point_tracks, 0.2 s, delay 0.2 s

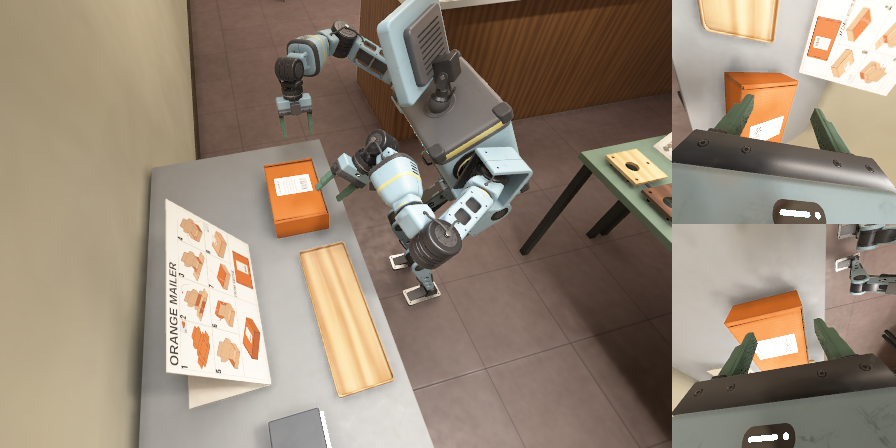R -133 -320 1262, 6 77 63, 97 -19 15, 80. L -18 -96 1082, -69 56 45, -68 -30 -67, 80. Base. Camera 1000, 1 -60 -80
0: (292.1, 96.5, 1.186)
1: (282.4, 133.1, 1.255)
2: (310.8, 128.6, 1.270)
10: (357.9, 165.2, 1.028)
11: (317.0, 184.7, 1.049)
12: (340.2, 196.6, 1.115)
base: (0.000, 0.000, 0.000)

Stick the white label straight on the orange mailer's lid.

0: (291.3, 85.3, 1.201)
1: (282.0, 122.1, 1.269)
2: (310.0, 117.6, 1.284)
10: (357.8, 165.0, 1.028)
11: (316.9, 184.6, 1.049)
12: (340.1, 196.5, 1.115)
